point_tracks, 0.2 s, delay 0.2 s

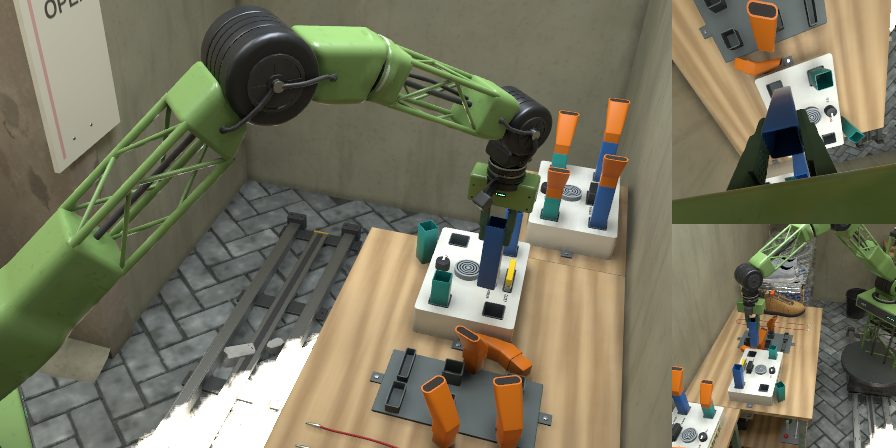R 284 29 1373, -2 81 59, -93 -23 30, 33. Base. Camera 1049, 1 -81 -58
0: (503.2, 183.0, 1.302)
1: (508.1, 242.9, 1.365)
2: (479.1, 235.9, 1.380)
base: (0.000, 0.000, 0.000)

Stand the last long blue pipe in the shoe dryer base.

0: (511.0, 205.3, 1.322)
1: (512.9, 262.1, 1.387)
2: (489.8, 257.4, 1.397)
base: (0.000, 0.000, 0.001)
